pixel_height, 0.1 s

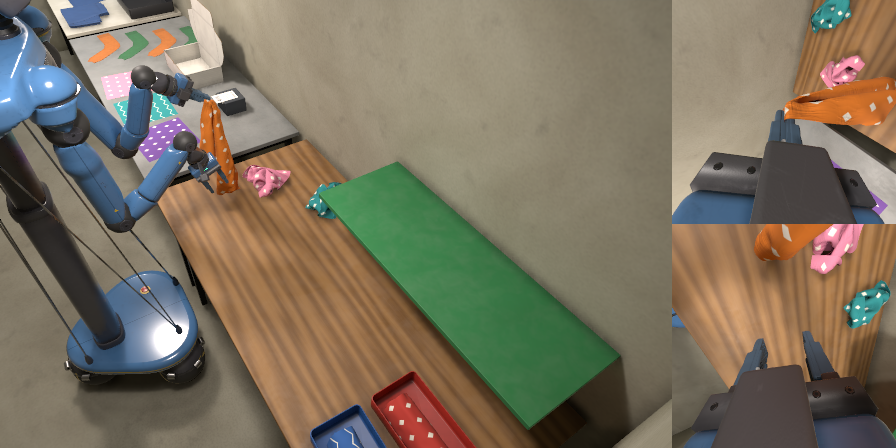R -404 1130 1294, 29 94 18, 80 -34 49, 52. L -442 893 1479, 70 57 43, -49 82 -30, 2. Base. Camera 1348, 1 72 70, 100 -2 0

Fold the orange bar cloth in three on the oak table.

R217183218 L204097455500500500498 B500500500
